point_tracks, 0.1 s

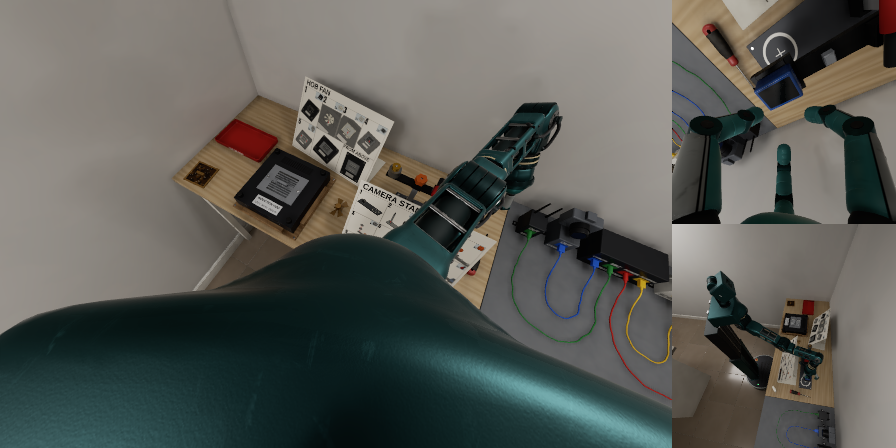R 478 -95 681, 22 27 94, 0 -96 28, 56, tips 0 -36 152, 32 18 153, -31 18 152. Base. Camera 1691, 0 -41 -91
0: (512.9, 172.7, 0.569)
1: (494.5, 203.3, 0.671)
2: (489.5, 180.3, 0.692)
3: (0.000, -0.036, 0.152)
4: (0.032, 0.018, 0.153)
5: (-0.031, 0.018, 0.152)
base: (0.000, 0.000, 0.000)

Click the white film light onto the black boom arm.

0: (521.3, 183.4, 0.567)
1: (499.3, 211.0, 0.673)
2: (504.5, 187.7, 0.684)
3: (0.000, -0.037, 0.153)
4: (0.032, 0.019, 0.153)
5: (-0.032, 0.018, 0.153)
